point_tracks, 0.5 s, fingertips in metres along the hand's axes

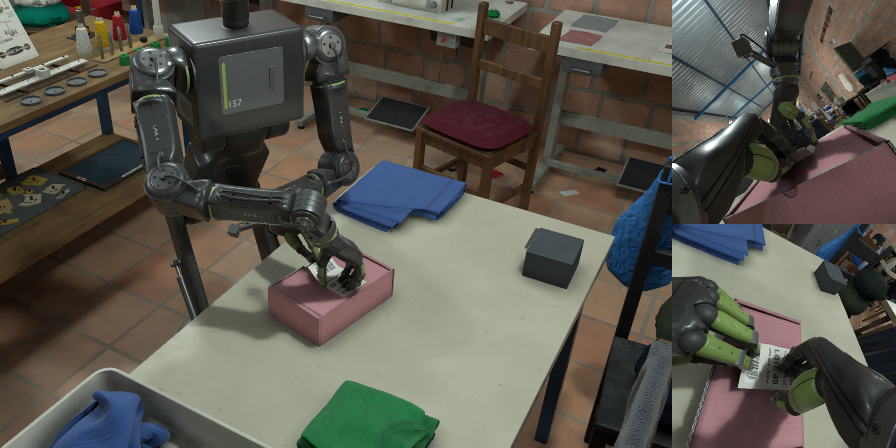R -4 122 1592, -19 84 51, 89 -6 44, 29, tips 15 24 125, 21 67 125, 4 68 125, -12 70 122, -27 72 109. L -38 80 1635, 57 81 -17, -47 48 74, 0, tips 15 -40 124, 21 -50 124, 4 -51 125, -13 -49 120, -27 -49 109. Base. Camera 1059, 2 -84 -54
0: (344.3, 233.1, 1.531)
1: (323.0, 280.3, 1.581)
2: (343.3, 278.1, 1.603)
3 thumb: (0.015, 0.024, 0.125)
4 index: (0.021, 0.067, 0.125)
5 middle: (0.004, 0.068, 0.125)
6 ring: (-0.012, 0.070, 0.122)
7 little: (-0.027, 0.072, 0.109)
10: (288.1, 215.7, 1.656)
11: (316.0, 261.2, 1.643)
12: (320.1, 257.2, 1.628)
13 thumb: (0.015, -0.040, 0.124)
14 index: (0.021, -0.050, 0.124)
15 middle: (0.004, -0.051, 0.125)
16 ring: (-0.013, -0.049, 0.120)
17 little: (-0.027, -0.049, 0.109)
base: (0.000, 0.000, 0.000)

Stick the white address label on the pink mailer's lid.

0: (344.1, 234.8, 1.533)
1: (321.6, 282.0, 1.582)
2: (343.6, 279.7, 1.606)
4 index: (0.020, 0.071, 0.125)
5 middle: (0.004, 0.072, 0.126)
10: (288.6, 214.3, 1.652)
11: (316.0, 260.4, 1.641)
12: (321.3, 255.2, 1.622)
13 thumb: (0.015, -0.034, 0.124)
14 index: (0.021, -0.056, 0.124)
15 middle: (0.004, -0.057, 0.125)
16 ring: (-0.013, -0.055, 0.121)
17 little: (-0.028, -0.055, 0.109)
